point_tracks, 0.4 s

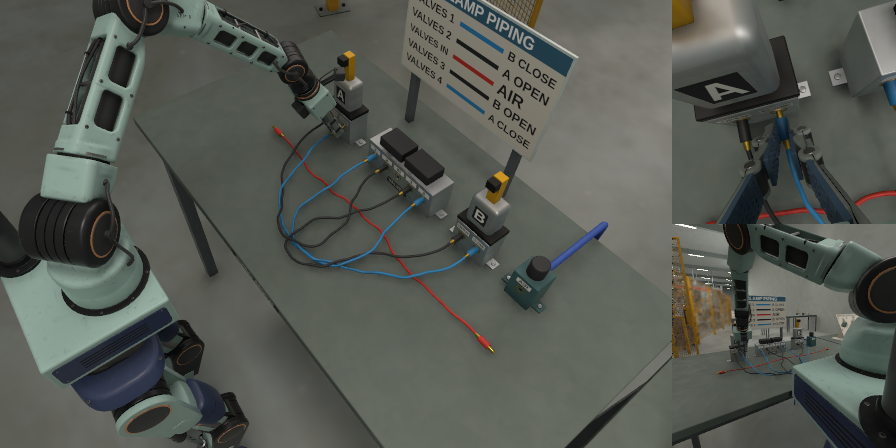R -5 -250 1344, 34 33 88, 60 65 -47, 12. Base. Camera 1008, 0 -59 -81
0: (316.1, 102.1, 1.238)
1: (329.5, 123.3, 1.352)
2: (337.0, 130.2, 1.337)
base: (0.000, 0.000, 0.000)

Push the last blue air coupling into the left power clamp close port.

0: (318.0, 101.3, 1.240)
1: (333.0, 123.3, 1.351)
2: (337.7, 127.6, 1.341)
